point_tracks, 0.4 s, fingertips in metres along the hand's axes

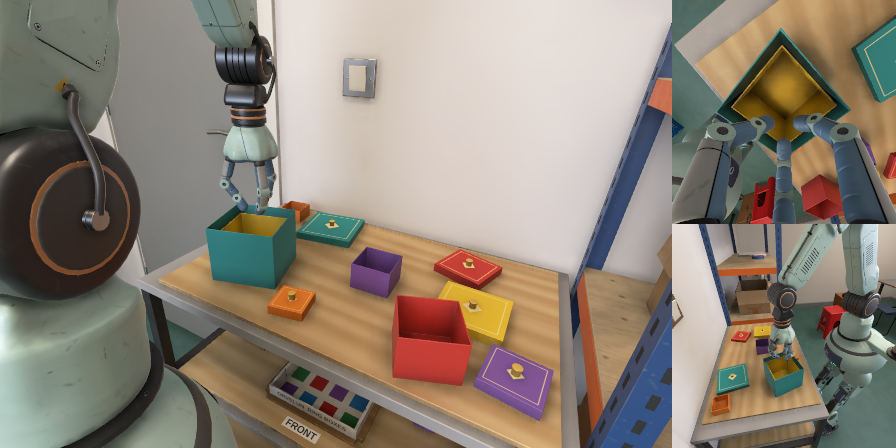R -156 -39 682, -3 91 42, 100 2 4, 26, tips 0 -21 146, 18 11 146, -18 11 147. Base. Camera 417, 3 -90 -43
0: (249.6, 140.1, 0.631)
1: (241.9, 202.6, 0.681)
2: (266.1, 203.0, 0.683)
3 thumb: (0.000, -0.021, 0.146)
4 index: (0.018, 0.011, 0.146)
5 middle: (-0.018, 0.011, 0.147)
base: (0.000, 0.000, 0.000)

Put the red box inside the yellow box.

0: (254.3, 140.4, 0.624)
1: (247.7, 203.6, 0.674)
2: (268.9, 203.9, 0.675)
3 thumb: (0.000, -0.017, 0.147)
4 index: (0.015, 0.009, 0.147)
5 middle: (-0.013, 0.008, 0.147)
